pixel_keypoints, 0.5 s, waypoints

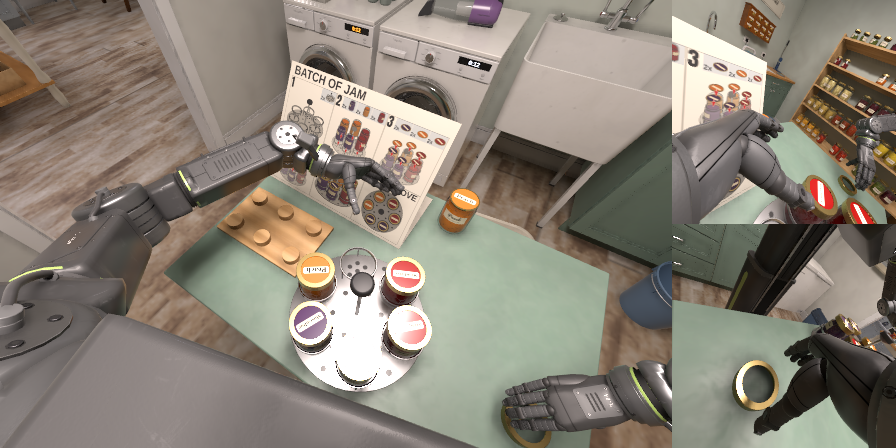R 326 299 445, -1 57 82, -99 10 -8, 81, tips 13 -10 103, 18 89 104, 3 89 105, -11 90 102, -24 87 86. L 78 -48 532, 50 85 -18, -85 44 -29, 81, tips 13 10 103, 18 -89 104, 3 -90 106, -11 -90 102, -23 -87 86. Base. Camera 599, 0 -57 -82

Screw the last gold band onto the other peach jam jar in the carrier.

R741800590719791570662805573t500501501i500499501m501498500r500498500l500499501 L508384500518477500562444499t500501500i500501500m500500500r500500500l500500500 B500500500
